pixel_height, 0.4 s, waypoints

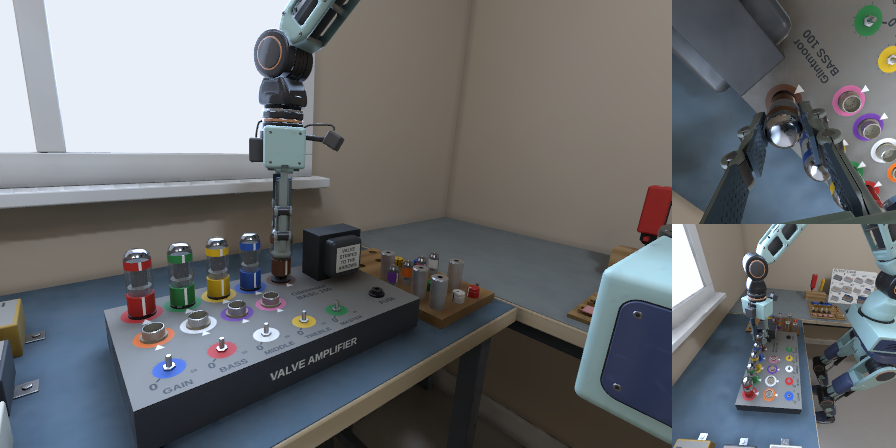R -84 170 554, -1 100 -1, 24 -1 -97, 36. Base. Camera 297, 1 24 97, 100 -5 0

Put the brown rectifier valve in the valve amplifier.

R280241124501506499489 B500500500
